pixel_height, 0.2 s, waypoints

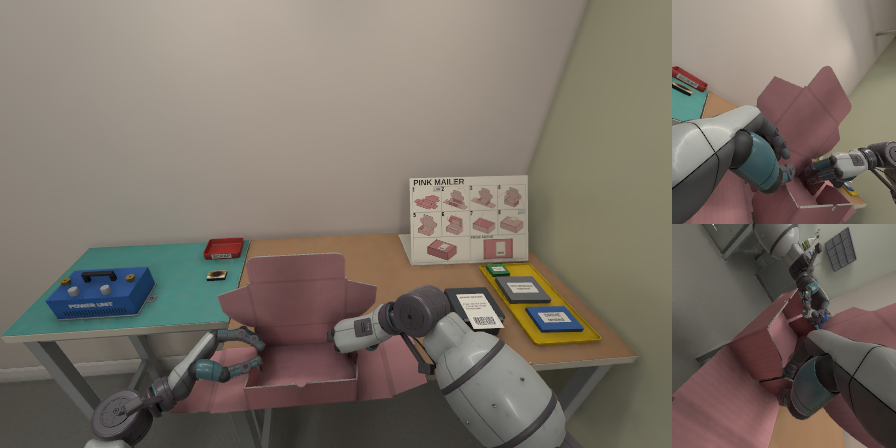R 36 646 471, -5 89 46, -100 -1 -9, 0, tips 19 47 150, 29 63 151, 6 67 151. L -179 602 411, 97 21 10, 4 27 -96, 14, tips 26 -46 151, 30 -76 154, 7 -84 155. Base. Head 9 32. Camera 686, 0 53 85, 100 0 0

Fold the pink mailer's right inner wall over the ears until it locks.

R348345033499499503500t506521492i500489495m500497499 L255358075497500499502t496505501i500500500m498505499 B500500500
